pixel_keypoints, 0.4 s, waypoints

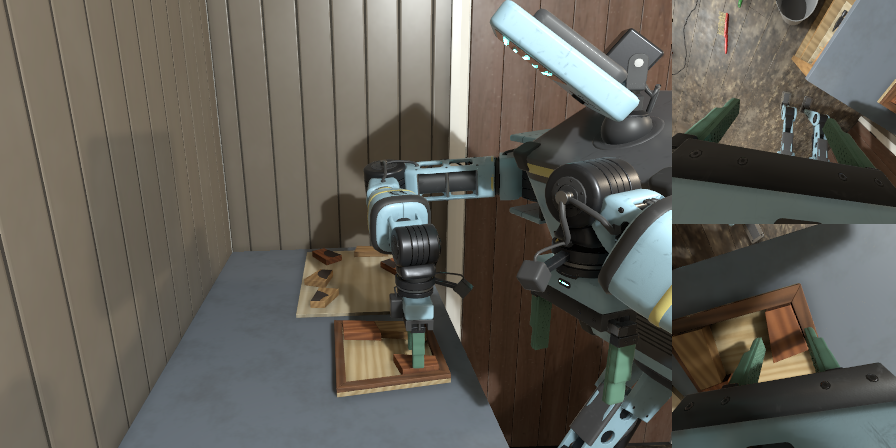R 147 235 939, 5 96 28, -2 29 -96, 53. L 282 165 605, 4 96 29, -29 -26 92, 110. Base. Camera 545, -4 -96 -28

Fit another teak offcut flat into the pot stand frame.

R567546567575617568561648559 L745565500 B500500500
